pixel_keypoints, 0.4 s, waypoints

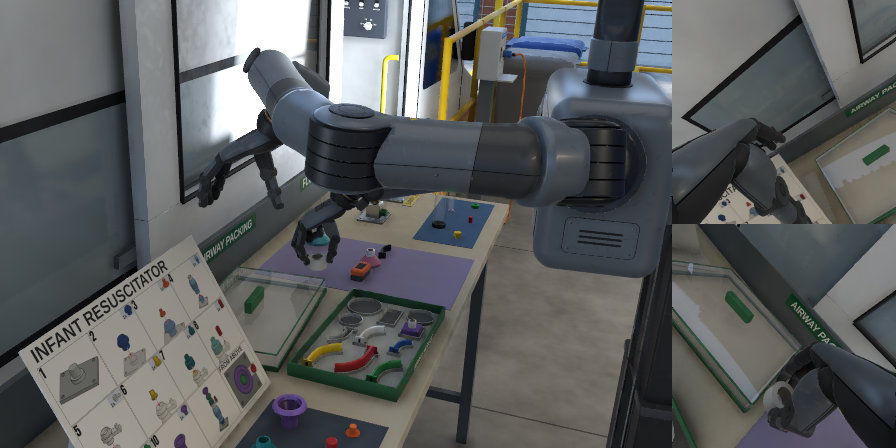R -42 73 1716, 1 93 37, -100 1 2, 33, tips 17 21 124, 26 70 125, 6 71 124, -14 43 56. L -156 -44 1310, -3 93 37, 97 11 -20, 96, tips 17 13 122, 29 -106 123, 6 -107 125, -18 -107 121. Camera 1624, 3 -93 -37

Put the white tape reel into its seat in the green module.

R497496451505570458489576447t502517497i499490498m500493498r500500500 L407358500
